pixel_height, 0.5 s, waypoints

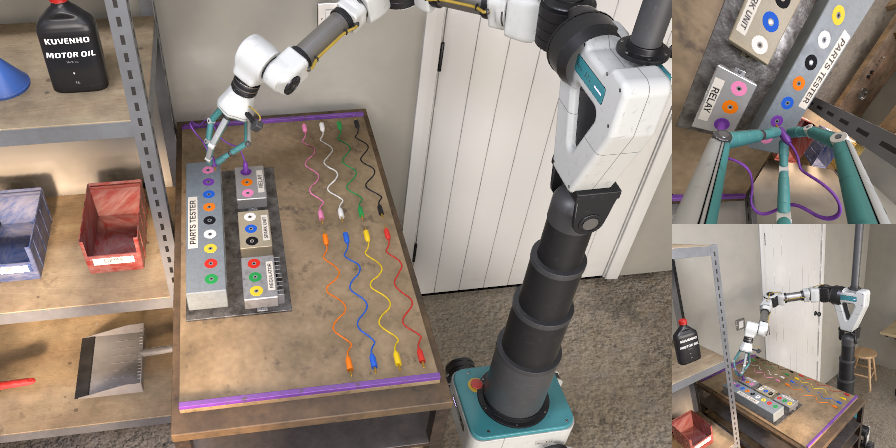R -271 1082 1324, -41 91 -6, -90 -42 -13, 9, tips 0 -12 198, 9 5 199, -10 5 199. Base. Camera 1229, 1 70 72, 100 -2 0

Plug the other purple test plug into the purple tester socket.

R205164130500499503496t500509497i478492491m520492492 B500500500
